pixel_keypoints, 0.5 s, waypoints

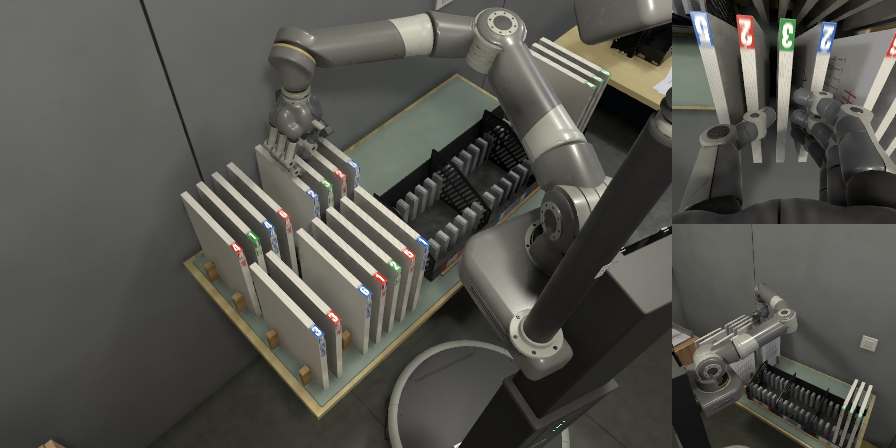R -86 -157 1254, -3 61 79, -74 52 -43, 21, tips 0 -23 176, 30 21 178, 0 21 178, -30 22 178. Base. Camera 1261, -2 -58 -82

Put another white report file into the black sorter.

R461345510470396510454411508t500500500i500500500m500501500r500500500
